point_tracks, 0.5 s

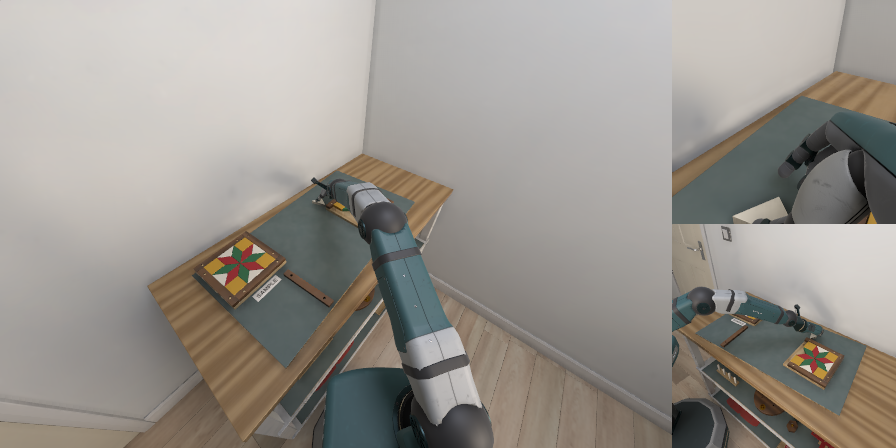R -69 -128 1015, -56 38 74, 41 -65 64, 29, tips 15 16 124, 15 77 126, 6 43 74. Base. Camera 680, 0 -71 -71
0: (334.7, 181.1, 0.926)
1: (317.4, 197.9, 0.999)
2: (322.3, 191.7, 1.030)
3: (0.015, 0.016, 0.124)
4: (0.015, 0.077, 0.126)
5: (0.006, 0.043, 0.074)
base: (0.000, 0.000, 0.000)

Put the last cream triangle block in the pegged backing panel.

0: (334.3, 183.4, 0.934)
1: (317.0, 199.8, 1.006)
2: (321.8, 193.6, 1.037)
5: (0.006, 0.044, 0.074)
